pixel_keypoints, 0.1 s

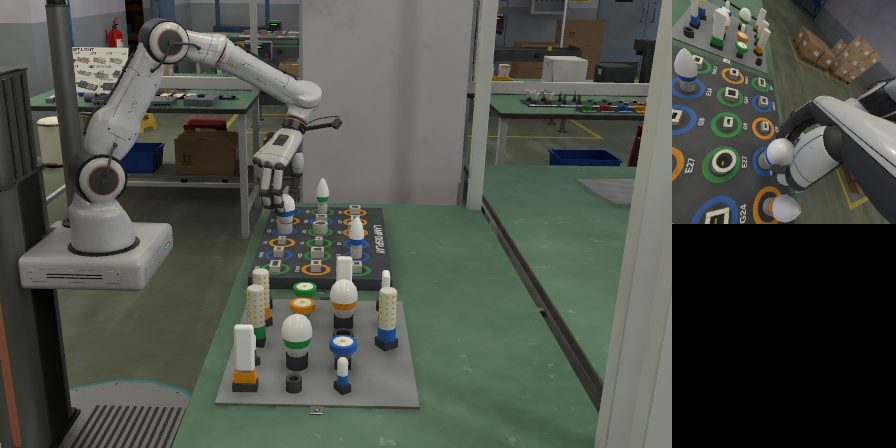R -137 -56 1893, 0 95 31, -52 27 -81, 47, tips 19 31 177, 34 99 178, 9 100 178, -15 60 80, -31 59 73. Base. Camera 662, 1 -95 -32

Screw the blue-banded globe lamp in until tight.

R447403500454465497441471504t500515497i499494499m499494498r500500499l501500500 B500500500
